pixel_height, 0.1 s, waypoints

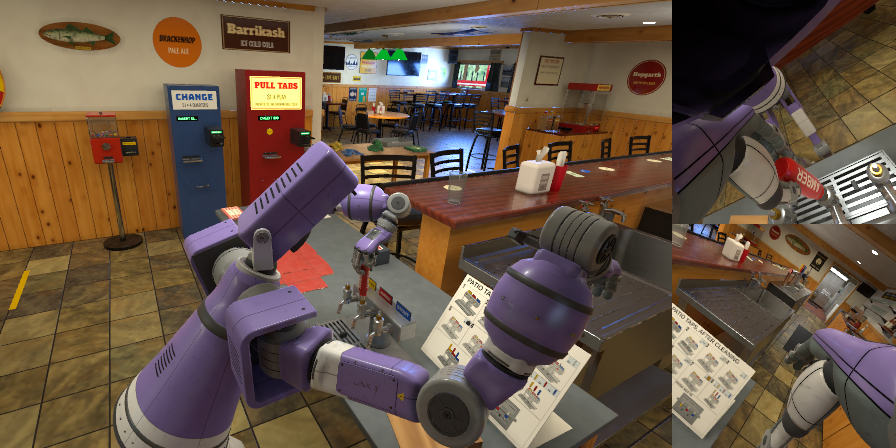R 428 359 567, 15 97 16, 79 -22 58, 96, tips 15 -12 123, 21 106 124, 4 106 125, -12 107 122. L 116 574 1055, 1 100 0, 82 -1 57, 22, tips 16 -26 124, 23 -64 125, 6 -62 125, -10 -43 56. Base. Camera 881, 2 38 93, 100 -4 0

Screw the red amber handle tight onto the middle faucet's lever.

R573302522500500500500 L364268307501585501486t502475492i499511496m499511495r500500500 B500501500
